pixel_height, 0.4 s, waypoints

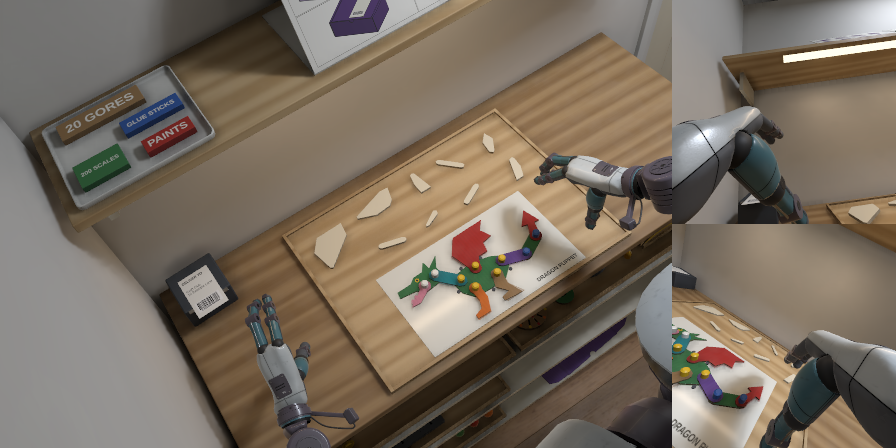R 301 1272 859, -26 95 17, -62 -30 72, 119, tips 21 -14 152, 30 127 154, 5 130 155. L -298 1231 583, -9 40 91, 42 85 -33, 119, tips 22 14 152, 30 -130 154, 6 -130 154. Base. Camera 1402, -13 83 55, 99 16 0

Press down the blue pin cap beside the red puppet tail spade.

done
